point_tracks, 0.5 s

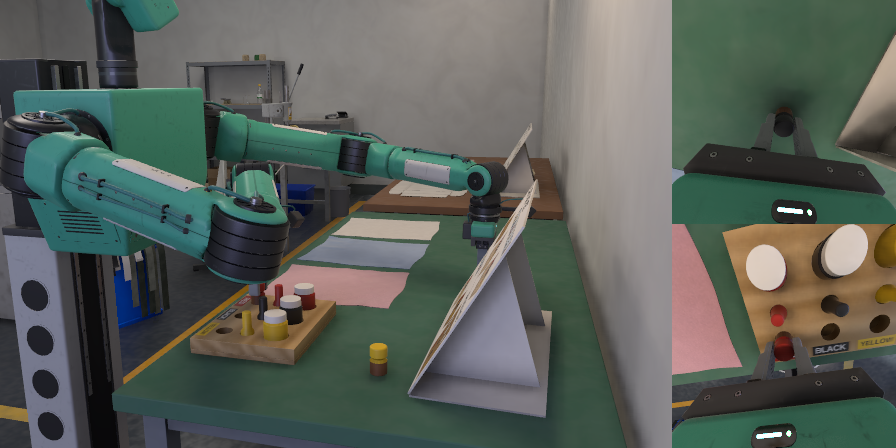R -153 123 1238, 2 98 22, -29 21 -93, 26. L 322 108 1384, 1 98 22, -29 21 -93, 26. Base. Camera 1250, -2 -98 -22
0: (254.3, 226.1, 1.212)
1: (261.9, 281.9, 1.260)
2: (252.4, 289.2, 1.217)
10: (483.7, 218.6, 1.358)
11: (480.5, 274.9, 1.363)
12: (482.1, 268.9, 1.406)
base: (0.000, 0.000, 0.000)

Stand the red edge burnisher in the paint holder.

0: (254.6, 231.1, 1.215)
1: (261.7, 286.9, 1.261)
2: (253.2, 293.6, 1.222)
10: (483.7, 218.8, 1.358)
11: (480.6, 274.8, 1.365)
12: (482.0, 269.3, 1.404)
